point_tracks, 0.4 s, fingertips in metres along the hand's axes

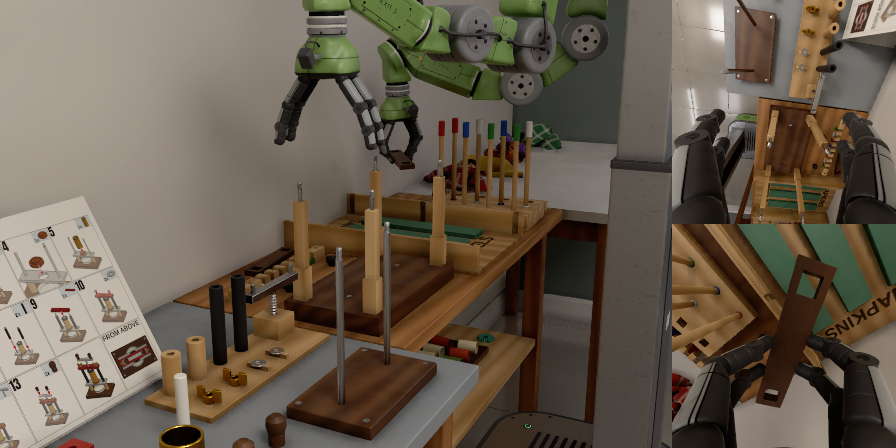R 160 -172 2015, 6 95 29, -90 17 -39, 33, tips 19 -17 146, 18 31 146, -18 19 146, -18 -30 146. L -11 -132 1217, 2 96 26, -92 -9 38, 126, tips 18 74 147, 18 -74 147, -18 -74 147, -18 74 147. Base. Camera 1301, -2 -96 -26
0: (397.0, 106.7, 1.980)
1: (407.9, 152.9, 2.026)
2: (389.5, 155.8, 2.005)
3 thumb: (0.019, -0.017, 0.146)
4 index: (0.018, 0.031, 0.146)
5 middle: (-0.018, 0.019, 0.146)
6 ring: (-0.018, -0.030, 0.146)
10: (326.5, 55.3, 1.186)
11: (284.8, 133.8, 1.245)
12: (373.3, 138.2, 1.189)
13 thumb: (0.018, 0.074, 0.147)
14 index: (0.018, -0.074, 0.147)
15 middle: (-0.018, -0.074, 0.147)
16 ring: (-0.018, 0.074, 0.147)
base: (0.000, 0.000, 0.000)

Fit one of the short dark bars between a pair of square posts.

0: (390.6, 95.2, 1.879)
1: (398.8, 144.2, 1.925)
2: (387.5, 147.1, 1.902)
3 thumb: (0.018, -0.002, 0.140)
4 index: (0.018, 0.012, 0.141)
5 middle: (-0.018, 0.000, 0.138)
6 ring: (-0.018, -0.013, 0.142)
